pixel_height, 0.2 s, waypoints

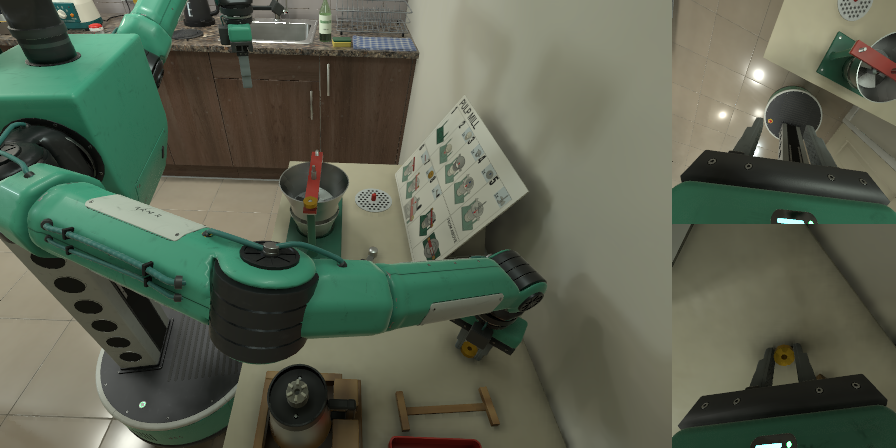R 270 609 310, 0 100 0, 80 0 -60, 28. L -214 312 855, -1 100 -1, 24 -1 -97, 60. Base. Camera 624, 1 68 73, 100 -2 0

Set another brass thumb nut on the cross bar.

R469347015500500500472 L246076312
